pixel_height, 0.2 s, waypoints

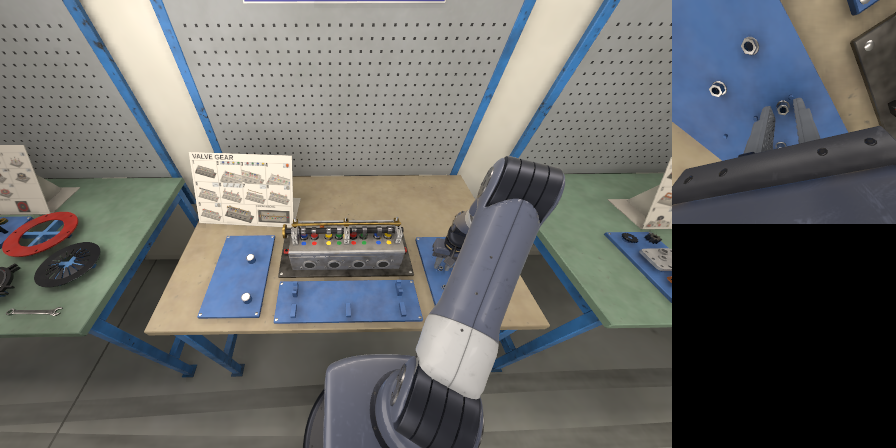R 386 754 472, -1 100 0, -96 -1 26, 26. Base. Head 0 48. Camera 778, 0 74 67, 100 0 0

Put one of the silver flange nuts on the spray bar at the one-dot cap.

R441266018500500500500 E500500
